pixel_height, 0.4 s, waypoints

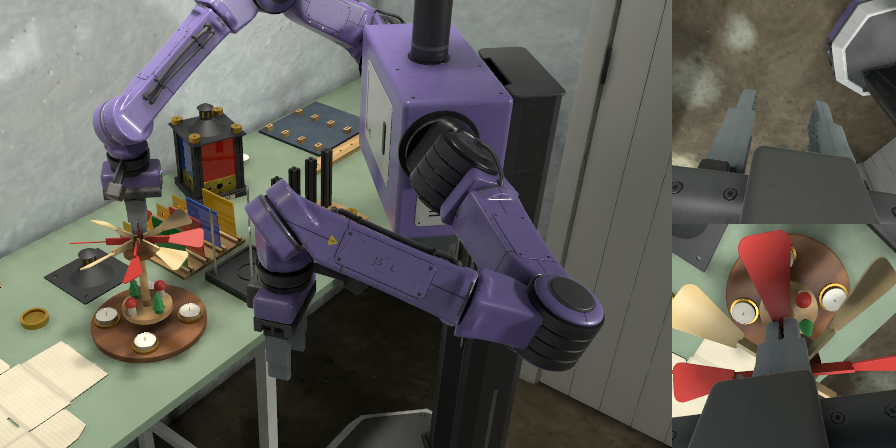R -331 788 1179, -1 100 6, 99 0 14, 2. L -50 716 775, 0 100 0, 29 0 96, 46. Base. Camera 986, 1 55 83, 100 -2 0

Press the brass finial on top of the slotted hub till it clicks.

R138221203500500500511 L286353270 B500500500
